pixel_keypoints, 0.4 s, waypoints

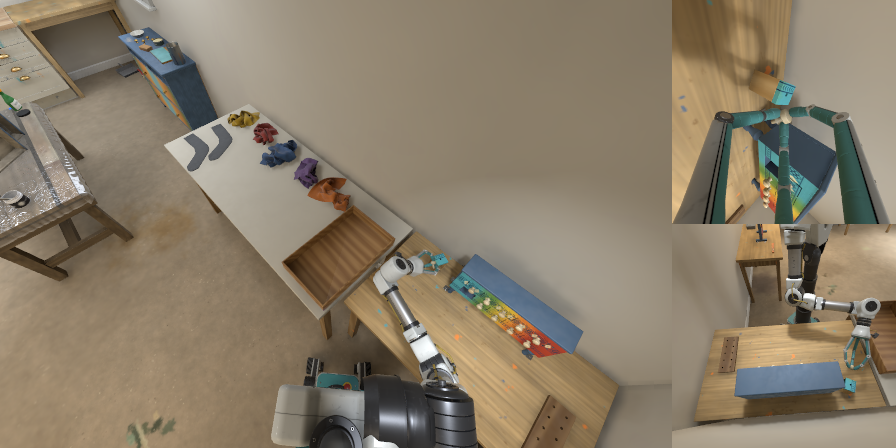R 435 177 1194, 74 3 67, 60 -47 -64, 14, tips 0 -12 199, 13 7 199, -12 7 198. Base. Camera 2042, 0 -55 -84

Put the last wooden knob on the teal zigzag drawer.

R591548525603544518607546524t500505498i489494496m508498498
